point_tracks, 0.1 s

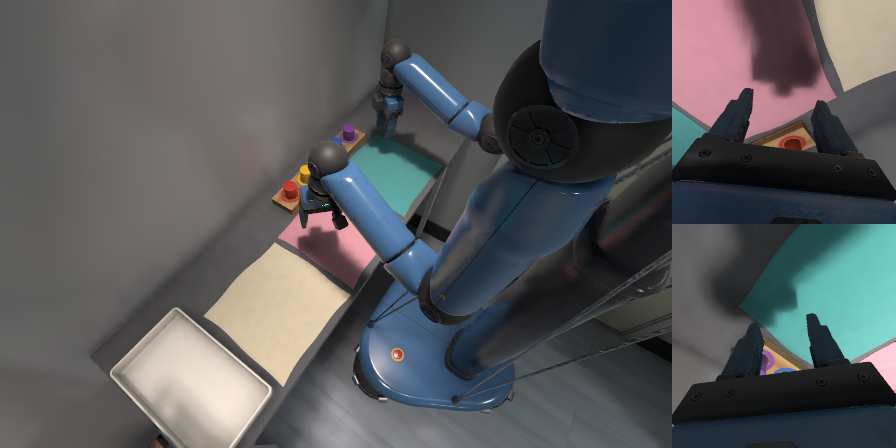R 152 -299 995, 1 56 83, 32 78 -53, 52. L -41 -12 800, -12 48 87, -97 14 -21, 70. Base. Camera 748, -1 -56 -83
0: (389.1, 91.6, 0.896)
1: (379.4, 119.3, 1.014)
2: (388.7, 133.9, 0.976)
10: (322.5, 190.9, 0.695)
11: (300.6, 220.8, 0.790)
12: (336.0, 215.7, 0.809)
base: (0.000, 0.000, 0.000)

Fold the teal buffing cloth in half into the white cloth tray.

0: (394.4, 92.9, 0.894)
1: (383.1, 121.2, 1.011)
2: (394.6, 134.5, 0.975)
10: (332.8, 181.5, 0.714)
11: (311.9, 209.9, 0.814)
12: (345.5, 209.2, 0.824)
